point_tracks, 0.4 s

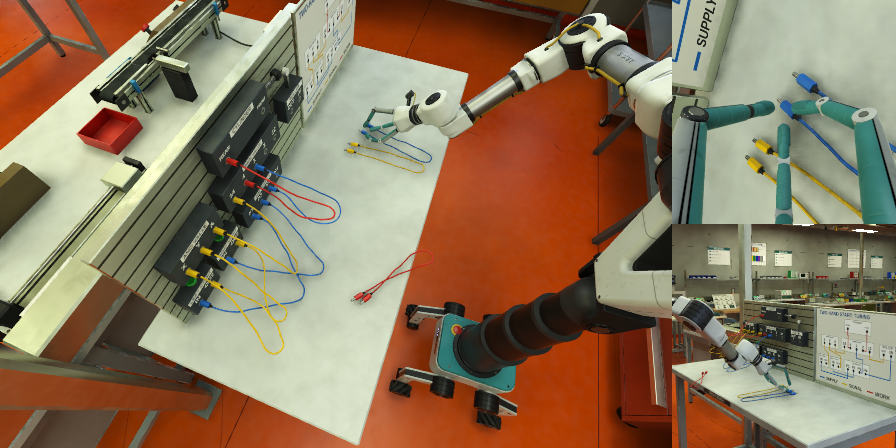R 117 -334 1187, -62 0 79, 57 68 45, 22, tips 0 -19 199, 15 8 199, -15 8 199. Base. Camera 899, 2 -49 -87
0: (393.3, 121.1, 1.092)
1: (364.7, 124.2, 1.177)
2: (371.0, 133.8, 1.196)
3: (0.000, -0.019, 0.199)
4: (0.015, 0.008, 0.199)
5: (-0.015, 0.008, 0.199)
base: (0.000, 0.000, 0.000)

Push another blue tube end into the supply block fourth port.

0: (390.3, 123.5, 1.111)
1: (362.2, 126.4, 1.195)
2: (368.6, 136.1, 1.215)
3: (0.000, -0.018, 0.199)
4: (0.016, 0.009, 0.199)
5: (-0.016, 0.009, 0.199)
